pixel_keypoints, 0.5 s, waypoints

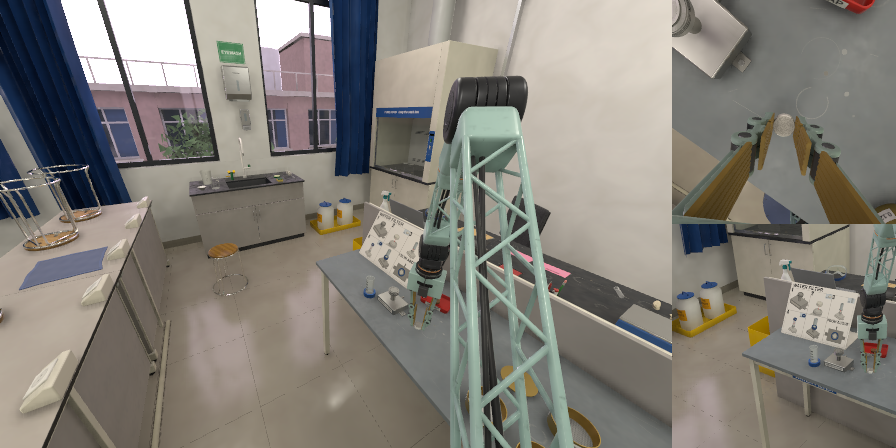R 331 388 978, 0 91 41, 87 21 -45, 30. Camera 829, 0 -91 -41

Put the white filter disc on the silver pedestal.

R567560590560592581568597591
